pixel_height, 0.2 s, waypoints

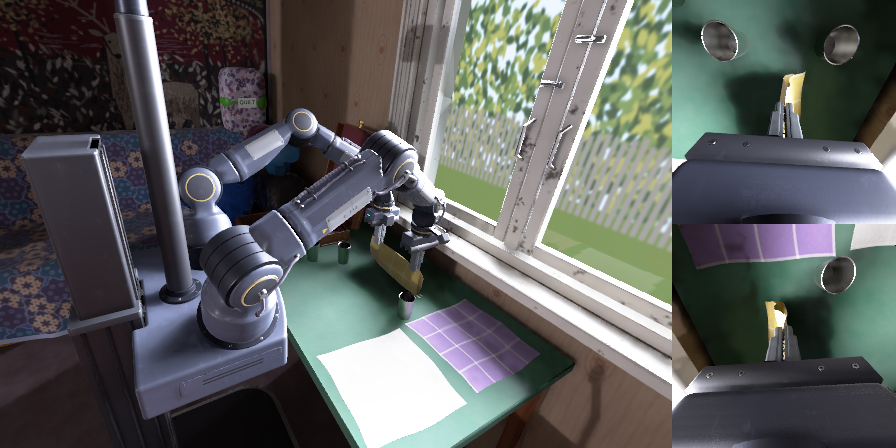R 277 559 856, 0 100 0, -86 0 -51, 2. L 183 560 1015, 0 100 0, 86 0 51, 2. Base. Camera 669, 3 45 89, 100 -6 0

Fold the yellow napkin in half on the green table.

R411270100500501500498 L375242100500501500498 B500500500
